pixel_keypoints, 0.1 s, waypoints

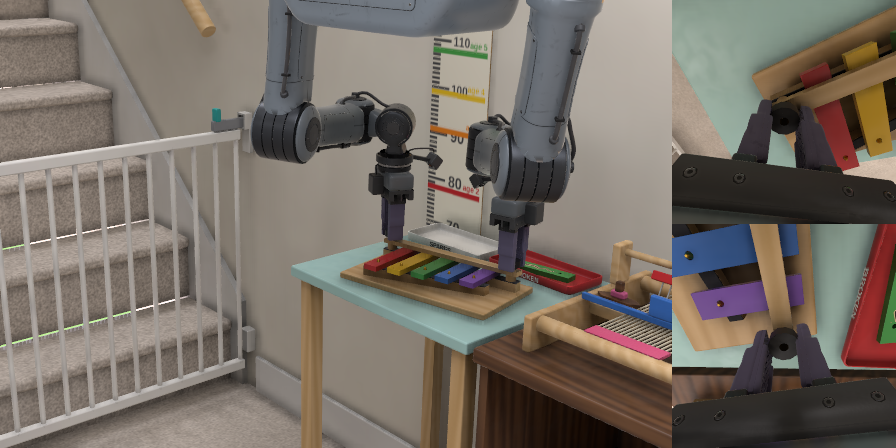R 309 66 1655, -1 95 30, 62 -22 75, 28. L 108 13 1812, -1 95 30, 26 29 -92, 27. Base. Camera 622, 1 -95 -30

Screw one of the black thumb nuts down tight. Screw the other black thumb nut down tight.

R679455500666559498681547502 L557418500560514498550501503 B500500500
